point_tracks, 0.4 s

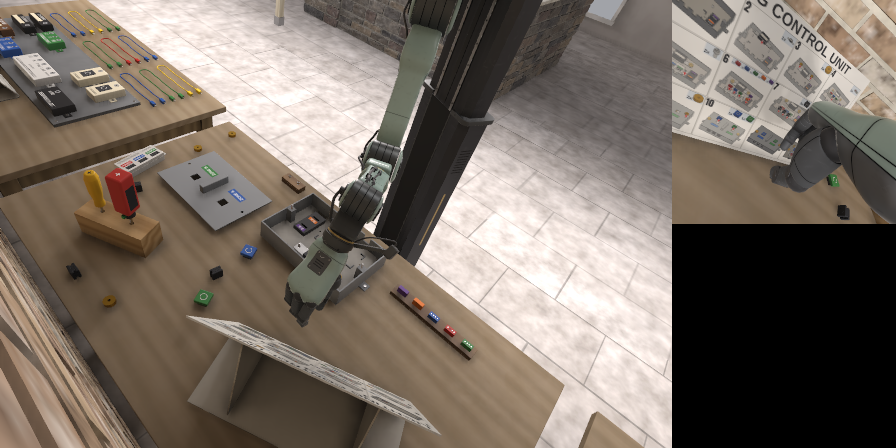R -51 186 818, -17 69 71, -61 49 -62, 17, tips 19 31 149, 21 82 150, 8 53 89, -13 48 80. Base. Camera 835, 17 -69 -71
0: (318.9, 277.8, 0.733)
1: (316.7, 305.5, 0.830)
2: (305.3, 316.6, 0.807)
3: (0.019, 0.031, 0.149)
4: (0.021, 0.082, 0.150)
5: (0.008, 0.053, 0.089)
6: (-0.013, 0.048, 0.080)
base: (0.000, 0.000, 0.000)

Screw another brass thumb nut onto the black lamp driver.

0: (319.5, 278.1, 0.733)
1: (317.1, 305.7, 0.830)
2: (305.7, 316.9, 0.807)
4: (0.020, 0.081, 0.150)
5: (0.008, 0.052, 0.090)
base: (0.007, 0.000, -0.026)
